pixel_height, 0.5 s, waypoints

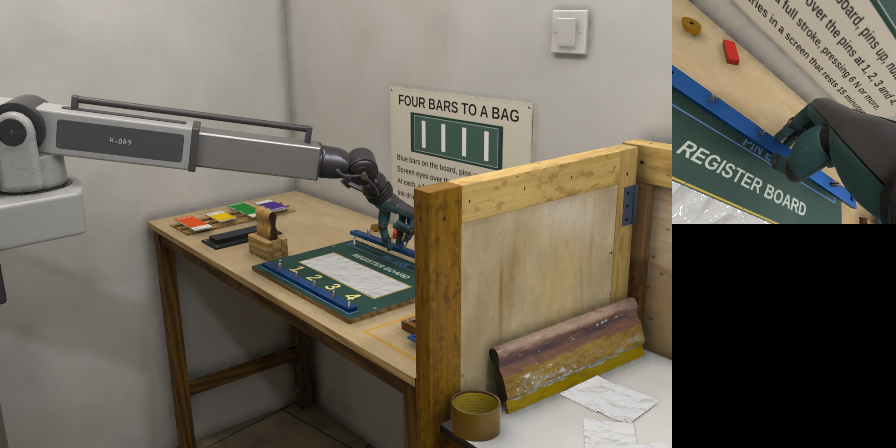R 119 588 1738, -4 100 -5, 85 6 53, 16, tips 15 30 122, 24 61 123, 6 61 122, -8 29 65, -17 31 56. Base. Camera 645, -1 29 96, 100 4 0

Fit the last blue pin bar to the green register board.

R395244052503496502486t504526489i498488497m500489495r500500499l500500501 B500500500
